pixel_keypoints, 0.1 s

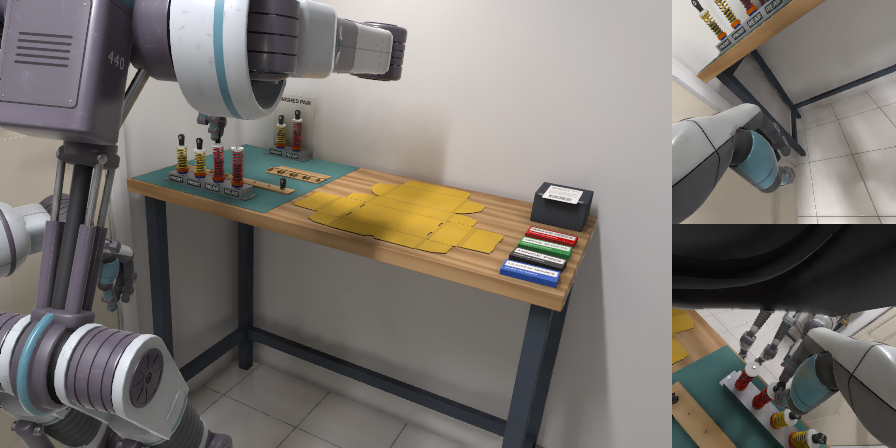R -294 -229 1436, -6 93 36, -23 34 -91, 3, tips 21 41 153, 24 74 155, 8 54 93. L -479 163 1279, -6 93 37, -19 35 -92, 20, tips 22 -38 153, 30 -78 154, 6 -78 154. Base. Camera 1333, 6 -93 -36

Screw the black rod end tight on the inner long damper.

R380286499383360497378361503t500505500i500496500m500500500 L277535500277617497288602502t500500500i500499500m500500500
